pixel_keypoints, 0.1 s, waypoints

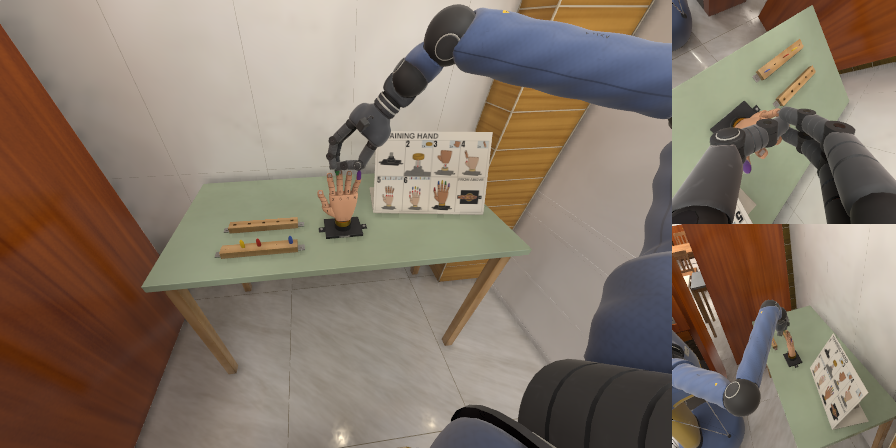R 5 -168 667, -59 57 57, -66 -75 5, 0, tips 0 -5 174, 15 3 175, -15 7 177. Base. Head -18 39. Camera 563, 0 -77 -64

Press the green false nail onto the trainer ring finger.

R542355523516409521512402521t500523487i500483491m500476488 B500500500 E501500
